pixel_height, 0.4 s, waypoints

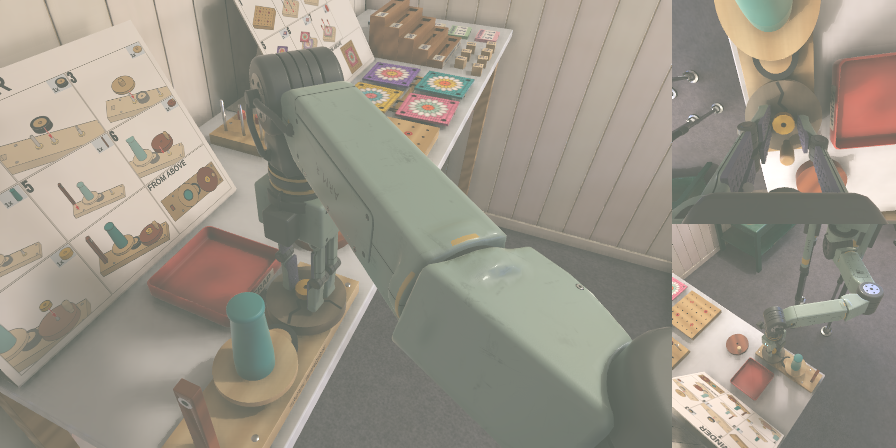R -33 423 394, 0 100 0, -85 0 53, 32. Camera 485, 1 64 77, 100 -1 0

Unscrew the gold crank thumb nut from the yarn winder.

R305281062500595500496
